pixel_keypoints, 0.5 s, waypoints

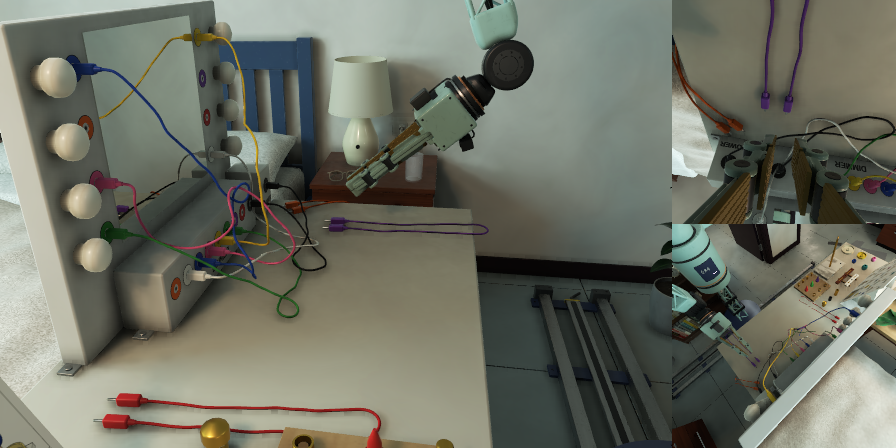R 48 -86 1096, -75 58 33, -8 41 -91, 21. Camera 479, -2 -91 -41

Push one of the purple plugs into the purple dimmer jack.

R553426527
